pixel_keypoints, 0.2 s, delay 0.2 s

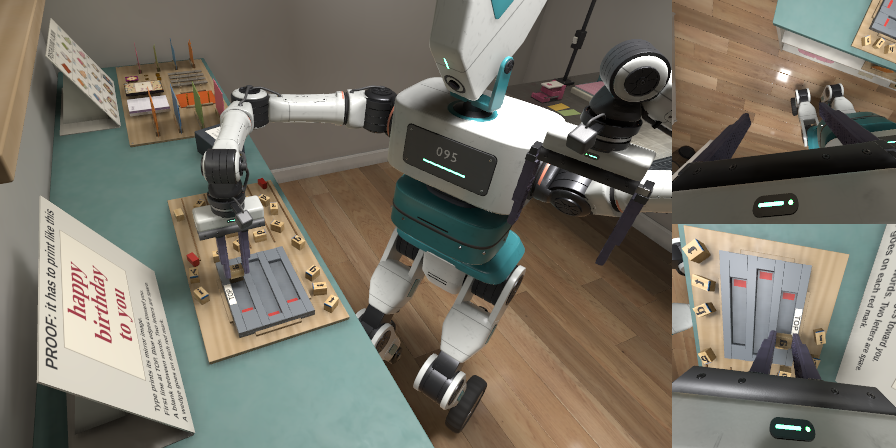R -215 96 976, -4 77 63, -92 22 -34, 29. L 346 16 708, -5 77 63, -77 -43 48, 128. Base. Camera 779, 5 -77 -63

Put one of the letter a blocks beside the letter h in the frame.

R395505506405567500396570510 L749417501674484500768547500 B500500500
